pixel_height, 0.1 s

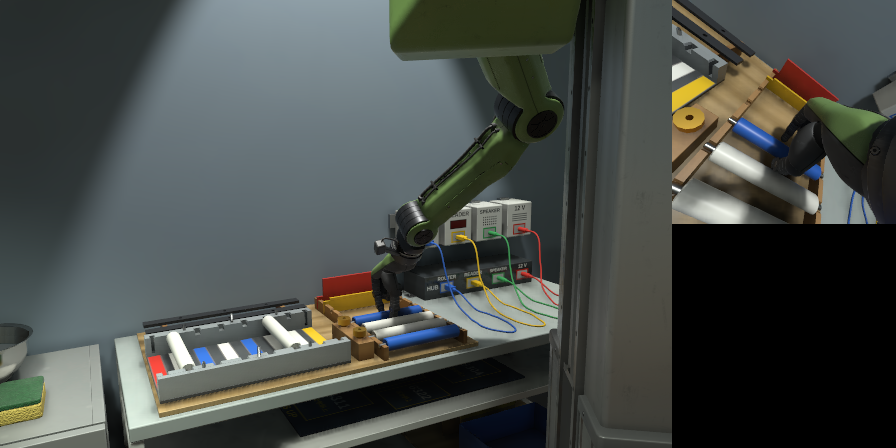R 98 396 1133, 3 100 -6, -41 7 91, 18, tips 15 24 125, 15 70 126, 6 44 74, -10 40 66. Base. Camera 437, 0 18 98, 100 3 0

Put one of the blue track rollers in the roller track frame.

R386311040500500500499t500500500i500500499m500500499r500500499 B500500500
